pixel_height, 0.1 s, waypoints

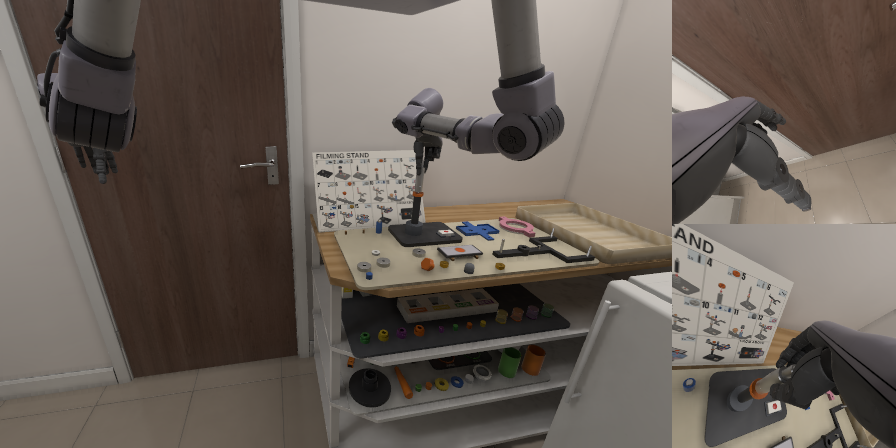R 275 224 1001, 1 100 -1, 43 0 90, 22, tips 15 27 125, 22 64 125, 5 64 126, -12 43 56, -28 40 51. L -599 199 805, 0 100 0, 44 0 -90, 96, tips 15 12 123, 26 -105 124, 5 -106 125, -16 -106 122, -40 -102 103. Base. Camera 471, 0 38 92, 100 -1 0

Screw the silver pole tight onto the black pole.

R419168247501420501507t500496500i500503500m500505500r500499503l500499502 L106173272 B499500500
